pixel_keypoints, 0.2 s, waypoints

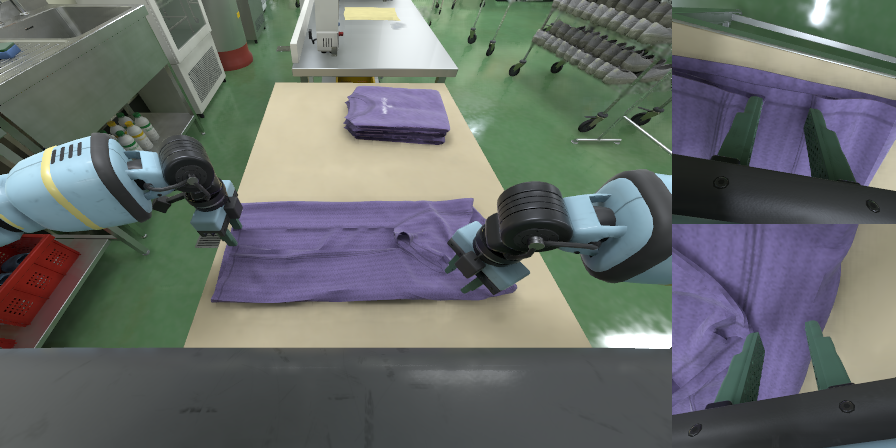R 254 111 470, 0 57 82, 45 73 -51, 36. L -242 22 543, 0 57 82, 0 -82 57, 37. Base. Head 0 55. Camera 1289, 0 -57 -82

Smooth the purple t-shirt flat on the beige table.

R657526486611551496637593482 L371456477398492486391526477 B500500500
